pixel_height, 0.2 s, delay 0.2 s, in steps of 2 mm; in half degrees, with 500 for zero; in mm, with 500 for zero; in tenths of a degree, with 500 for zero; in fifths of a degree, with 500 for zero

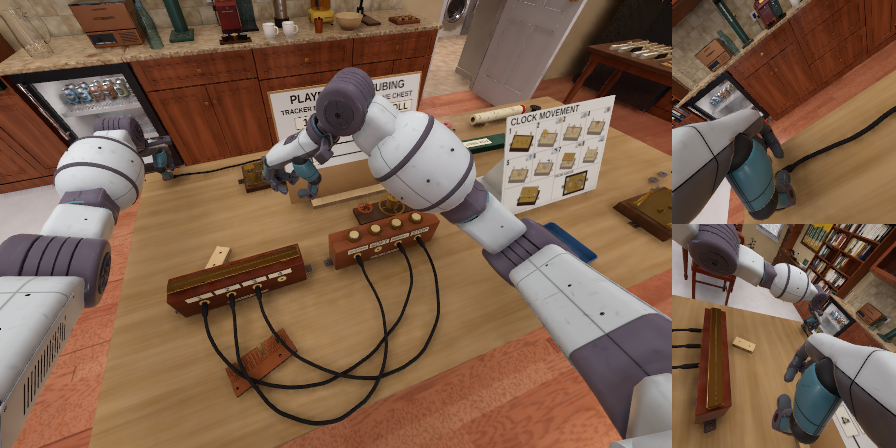R -98 407 433, 0 100 0, -94 0 35, 11, tips 24 36 133, 26 81 135, 9 54 92. L -602 583 727, -2 100 -3, 34 -2 -94, 11, tips 24 -36 133, 26 -81 135, 9 -54 93. Base. Head -8 50. Camera 1401, 0 77 64, 100 0 0

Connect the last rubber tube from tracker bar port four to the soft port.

R293193497500500500501t500500500i500500500m500500500 L173177399501500501501t500500500i500500500m500500500 B500500500
